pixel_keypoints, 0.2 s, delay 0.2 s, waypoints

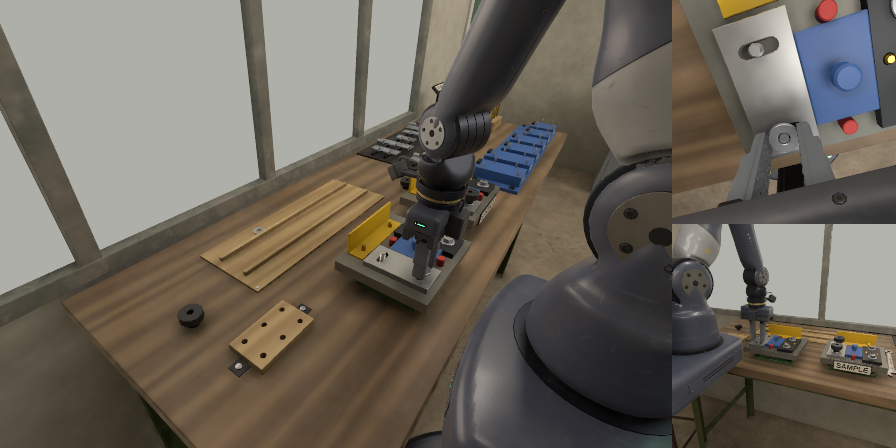R 143 67 559, -3 84 54, 59 -42 69, 26. Base. Camera 438, 2 -84 -54

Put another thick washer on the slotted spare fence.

R598470508583571523588561493 B500500500
